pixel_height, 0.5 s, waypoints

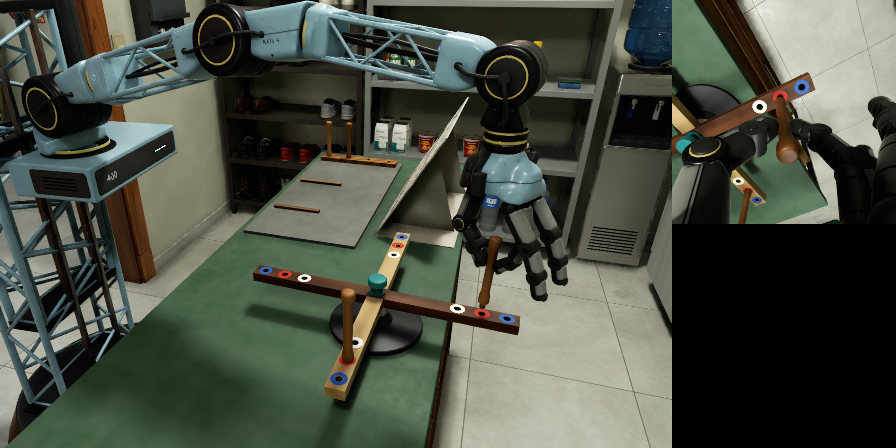R 241 393 666, 2 100 -4, 66 -5 -75, 8, tips 0 -17 175, 30 95 176, 0 15 177, -30 95 176. Base. Camera 574, 0 45 89, 100 0 0

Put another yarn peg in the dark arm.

R489263170499500497492t500512495i500500500m500482493r500500500 B500500500
